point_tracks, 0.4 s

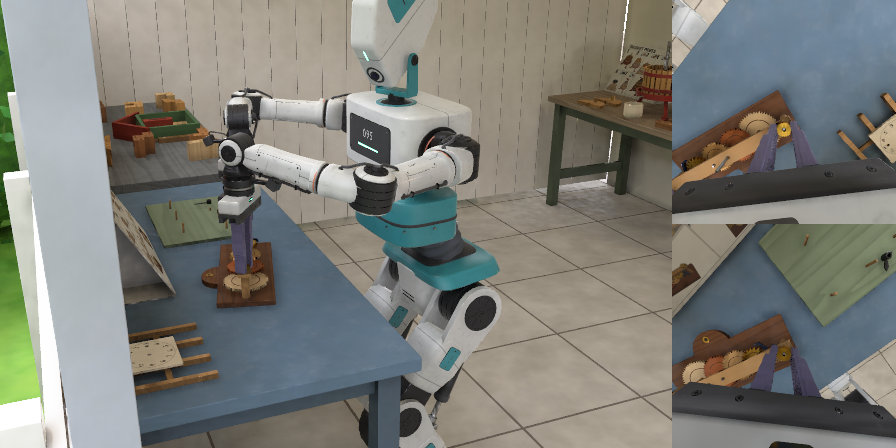R -232 -17 1967, 1 93 36, 46 -33 82, 25. L -201 88 1693, 1 93 36, -26 35 -90, 25. Base. Camera 784, -1 -93 -36
0: (240.5, 170.9, 1.924)
1: (238.3, 219.1, 1.949)
2: (248.1, 213.5, 1.986)
10: (239.8, 211.7, 1.650)
11: (239.2, 267.5, 1.673)
12: (246.6, 259.5, 1.713)
base: (0.000, 0.000, 0.000)

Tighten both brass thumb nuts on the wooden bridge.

0: (240.6, 170.9, 1.924)
1: (236.6, 220.1, 1.943)
2: (249.8, 212.6, 1.992)
10: (239.9, 211.7, 1.650)
11: (233.9, 273.3, 1.646)
12: (251.5, 254.2, 1.740)
base: (0.000, 0.000, 0.001)
